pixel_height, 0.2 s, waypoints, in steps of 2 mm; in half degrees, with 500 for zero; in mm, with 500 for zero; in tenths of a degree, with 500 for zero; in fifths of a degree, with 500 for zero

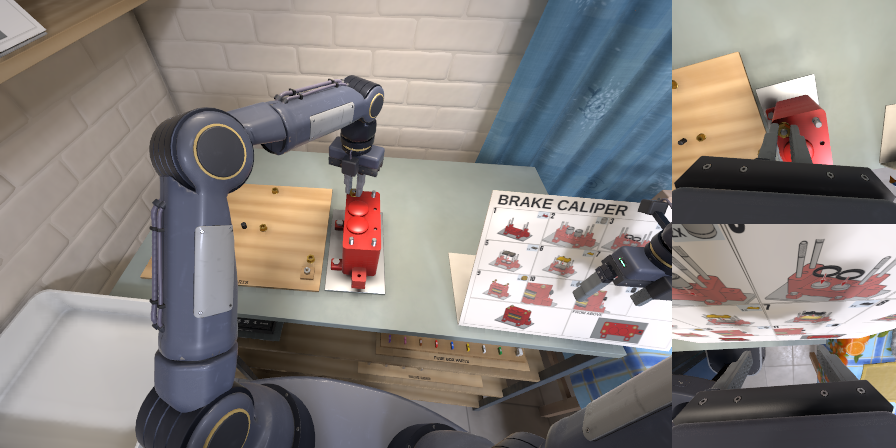R 493 494 240, -1 100 0, 100 1 -8, 92. L 43 495 518, 0 100 -1, 92 0 -40, 16. Base. Head 12 50. Camera 1461, 0 77 64, 100 0 0

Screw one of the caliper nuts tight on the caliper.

R609295483500500500500 L353188483500561500484 B500500500
